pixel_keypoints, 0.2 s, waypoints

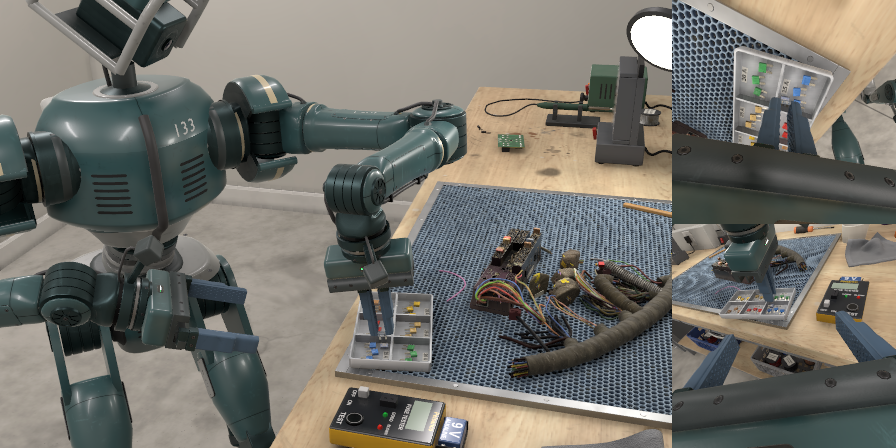R -118 118 1025, 94 17 31, 22 40 -89, 110. L 61 137 1114, 18 86 47, -98 11 18, 10. Camera 636, -3 -91 -42

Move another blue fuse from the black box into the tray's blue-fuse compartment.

R310619500400602500412680500 L528551505536662504550661506
